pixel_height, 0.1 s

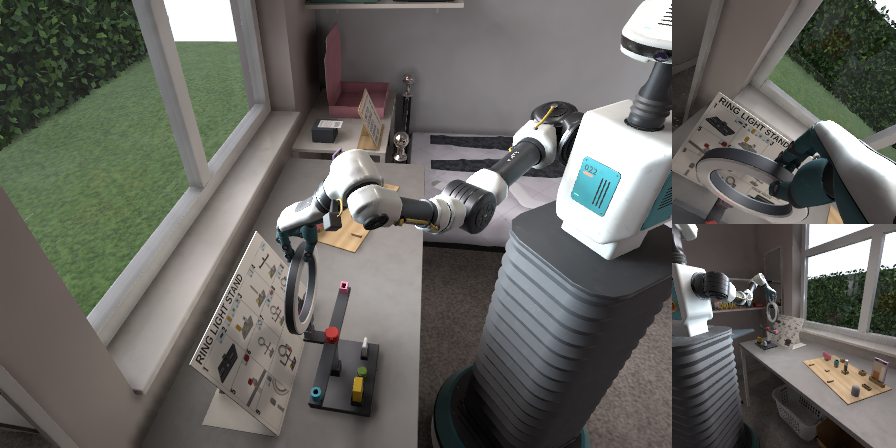R -100 579 626, -5 100 1, -98 -5 20, 17, tips 14 32 127, 21 63 129, 3 63 130, -10 40 67, -21 39 60. Base. Camera 1002, -3 63 78, 100 4 0

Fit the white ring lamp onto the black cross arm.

R298257416500501500485t504537485i498472490m502477488r500500497l501500498
